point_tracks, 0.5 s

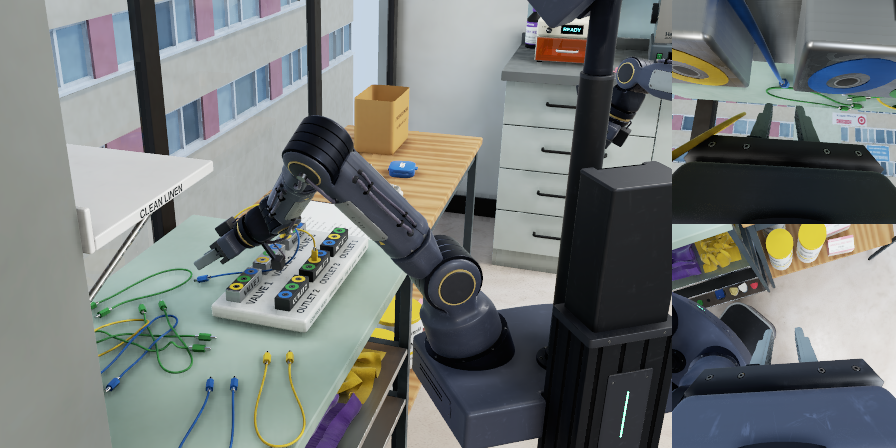R 547 -129 1724, -32 78 54, 50 -35 79, 30. L -274 75 1656, -74 44 51, -37 37 -85, 32. Base. Camera 788, -1 -92 -40
0: (612.4, 117.5, 1.659)
1: (581.6, 167.4, 1.704)
2: (587.3, 160.7, 1.744)
10: (243.5, 233.9, 1.595)
11: (198.4, 263.6, 1.634)
12: (210.9, 253.5, 1.678)
base: (0.000, 0.000, 0.000)

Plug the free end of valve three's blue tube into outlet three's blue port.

0: (612.4, 117.6, 1.659)
1: (581.7, 167.5, 1.705)
2: (587.3, 160.8, 1.744)
10: (244.6, 233.5, 1.600)
11: (198.7, 263.1, 1.636)
12: (210.4, 252.9, 1.680)
